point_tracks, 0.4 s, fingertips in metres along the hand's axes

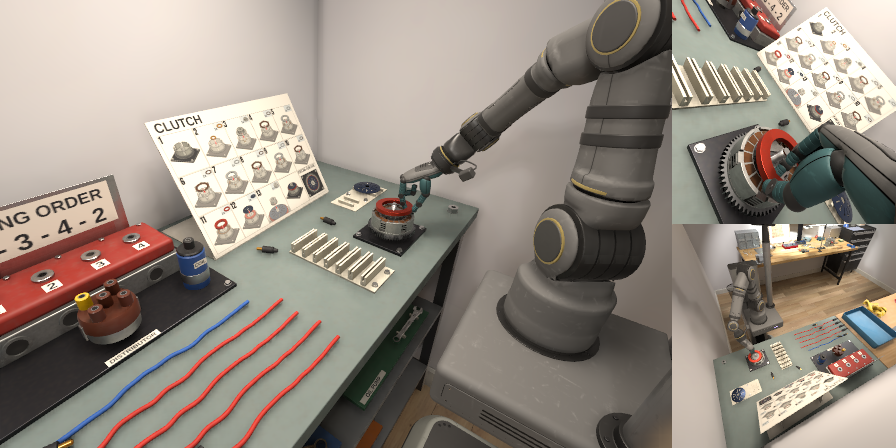R 171 -42 807, -7 85 53, -96 -21 21, 3, tips 16 28 104, 13 49 105, 6 38 52. Base. Camera 452, 3 -86 -51
0: (418.7, 156.2, 0.744)
1: (413.5, 206.1, 0.804)
2: (403.5, 204.1, 0.809)
3 thumb: (0.016, 0.028, 0.104)
4 index: (0.013, 0.049, 0.105)
5 middle: (0.006, 0.038, 0.052)
base: (0.000, 0.000, 0.000)

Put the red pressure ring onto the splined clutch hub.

0: (419.1, 157.4, 0.741)
1: (413.1, 207.0, 0.803)
2: (404.4, 205.3, 0.807)
3 thumb: (0.016, 0.050, 0.095)
4 index: (0.018, 0.025, 0.094)
